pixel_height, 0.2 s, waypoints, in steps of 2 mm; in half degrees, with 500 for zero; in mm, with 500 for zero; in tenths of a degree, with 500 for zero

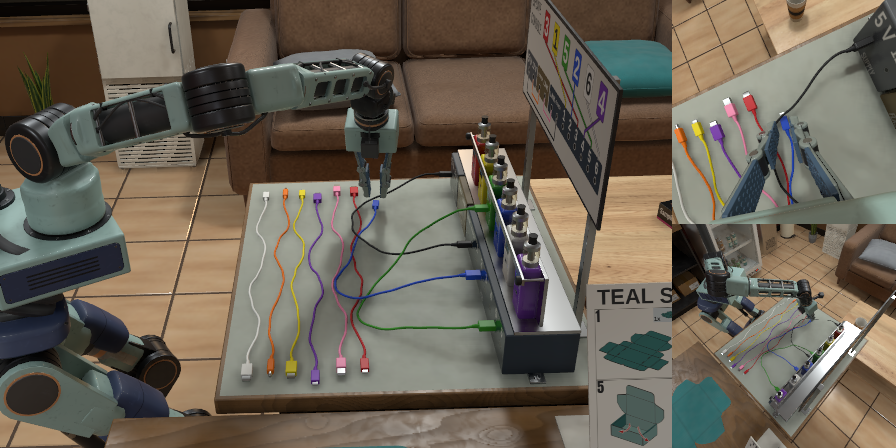R 56 791 1438, 5 95 30, 99 0 -15, 20. Base. Camera 1623, -1 52 85, 100 3 0

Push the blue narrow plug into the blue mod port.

R375188415484498502500 B500500500
